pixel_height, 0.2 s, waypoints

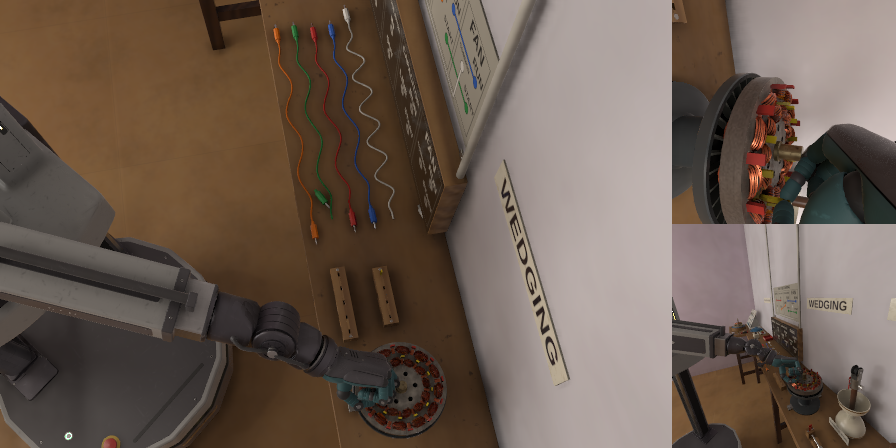R 66 1197 123, 27 66 -70, 95 -6 30, 0, tips 18 39 103, 20 53 102, 7 33 76, -8 29 69, -17 30 61. Base. Camera 1342, 0 94 35, 100 0 0

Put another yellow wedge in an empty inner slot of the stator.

R377406143t501503499i500498499m500500500r500500499l501500501
